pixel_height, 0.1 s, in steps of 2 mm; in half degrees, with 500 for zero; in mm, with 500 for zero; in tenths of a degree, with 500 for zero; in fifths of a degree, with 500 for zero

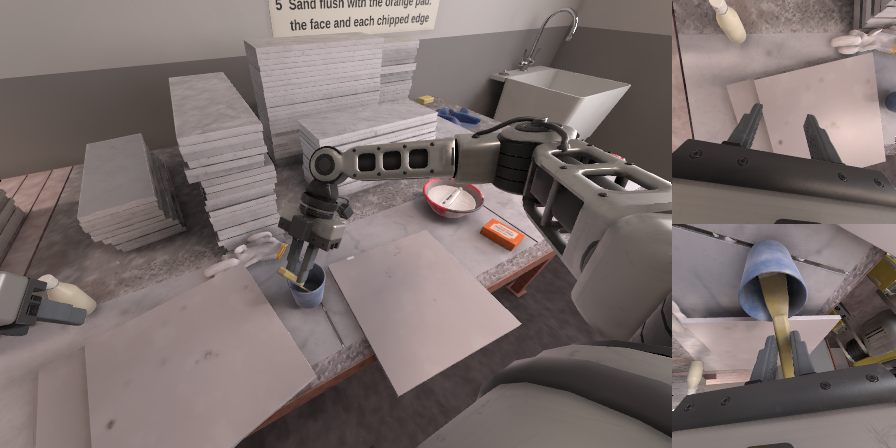R -75 401 293, -32 82 -48, 83 0 -55, 19. L -379 321 157, -7 94 33, 98 0 21, 55. Base. Head -27 43. Camera 1322, 0 68 73, 100 0 0

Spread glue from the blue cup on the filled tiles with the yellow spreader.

R287266478500500500481 L045321500 B500500500
